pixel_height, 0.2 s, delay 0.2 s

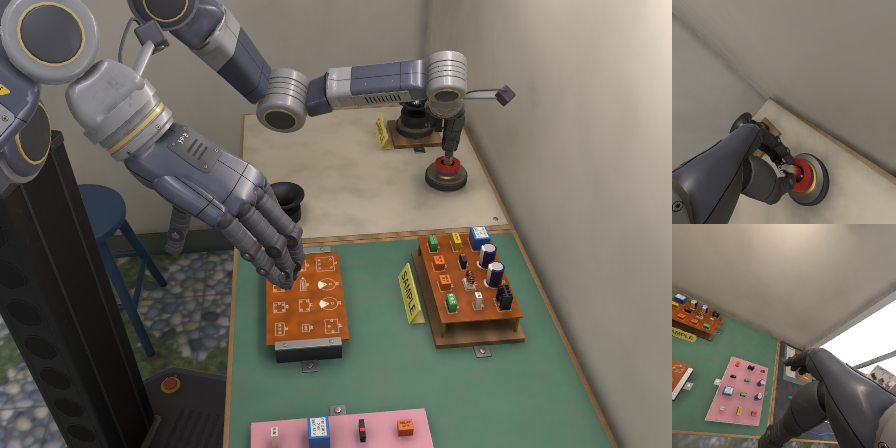R -105 400 452, 0 100 0, 98 0 -21, 96, tips 15 -12 123, 21 106 124, 4 106 125, -13 107 122, -28 104 102. L 215 695 1088, 0 100 0, -22 0 -98, 10, tips 15 -33 124, 24 -58 125, 5 -59 125, -10 -42 56, -22 -42 51. Base. Camera 777, -1 63 77, 100 2 0

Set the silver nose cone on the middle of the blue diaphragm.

R232250377500500500500 L447154067500500500490t502482494i498509496m500509496r500501501l501500500 B500500500
